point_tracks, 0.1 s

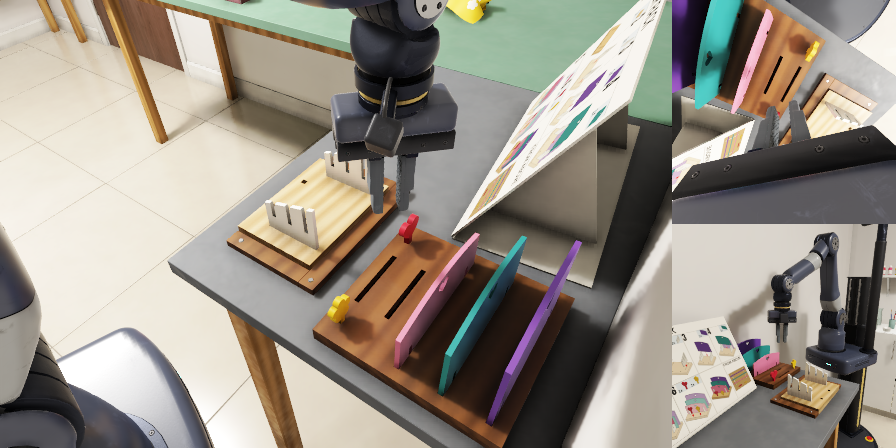R 58 -28 522, 5 72 69, -99 12 -5, 17. Camera 516, -6 -71 -70
0: (392.0, 98.5, 0.439)
1: (405.2, 195.6, 0.523)
2: (372.0, 199.6, 0.521)

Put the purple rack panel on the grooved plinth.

0: (431.2, 108.1, 0.420)
1: (439.6, 209.6, 0.502)
2: (404.2, 210.0, 0.504)
